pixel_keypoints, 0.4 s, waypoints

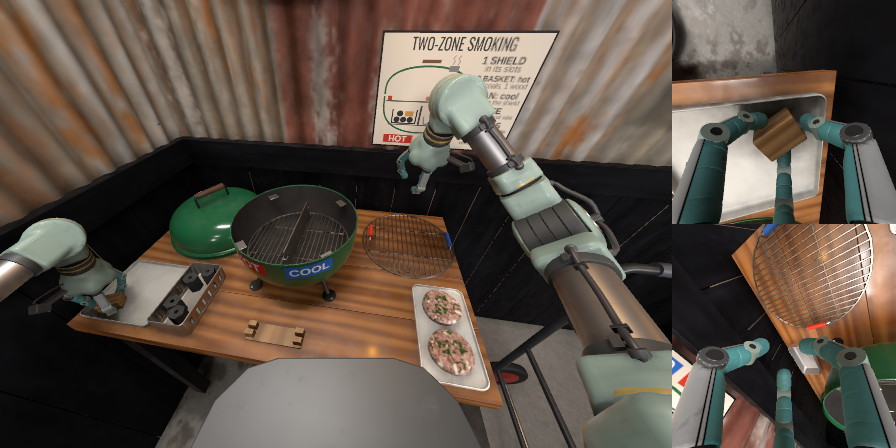R 217 -123 618, 0 42 91, -91 37 -17, 40, tips 0 -28 146, 24 14 146, -24 14 147. L -611 206 599, -21 75 63, -93 4 -36, 43, tips 0 29 147, 26 -15 147, -25 -14 147. Base. Head 0 40. Camera 571, 0 -76 -65

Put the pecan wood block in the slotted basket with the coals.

R593385500587426501567439499t500500500i500500500m500500500 L250573500262615506282612494t500493498i493504498m508504498 B500500500
